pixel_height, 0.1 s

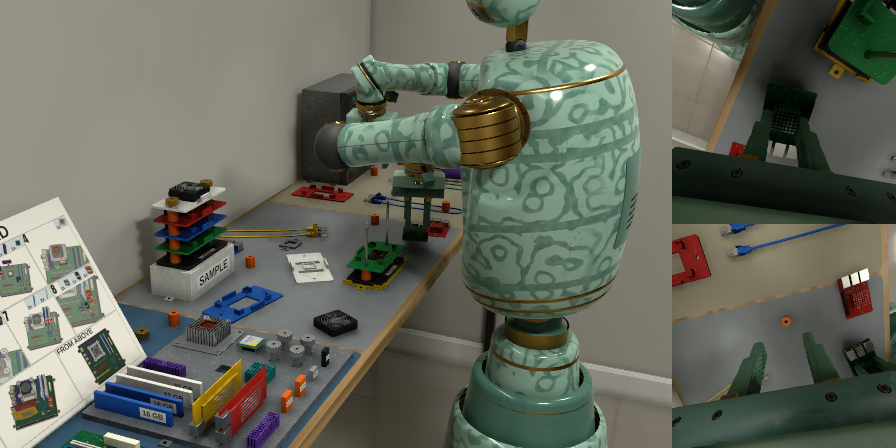R 93 539 1913, 7 98 16, 92 -1 -38, 43. L 182 642 1759, -1 100 0, -99 -1 11, 27. Base. Camera 698, 0 34 94, 100 -1 0

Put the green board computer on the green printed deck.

R373160159 L415208096500501500494 B500500500
